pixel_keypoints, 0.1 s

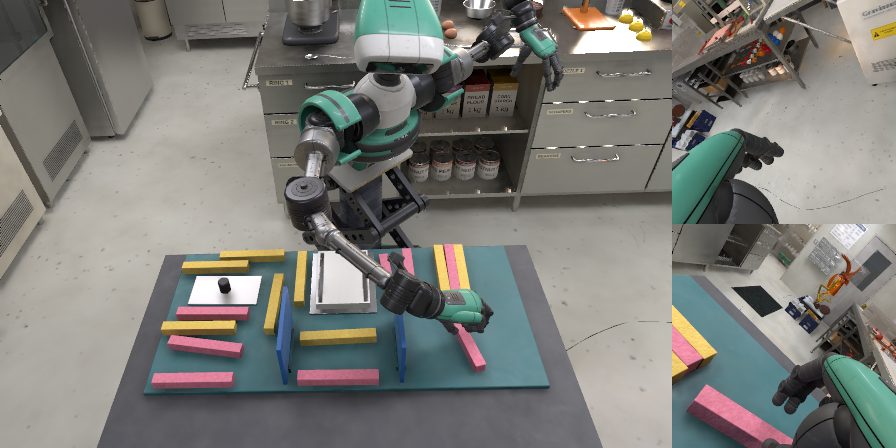R 264 206 1063, 29 68 67, 93 -36 -3, 31, tips 15 24 124, 24 70 125, 7 70 125, -10 40 66, -22 39 60. L 540 -398 1439, 5 75 66, -66 -47 58, 96, tips 15 12 123, 21 -106 124, 4 -106 125, -13 -107 122, -28 -104 102. Base. Camera 933, -5 -75 -66

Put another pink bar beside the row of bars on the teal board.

R618605510616663510636652510t500500500i500500500m500500500r500499500l501500501 L703220500 B500500500
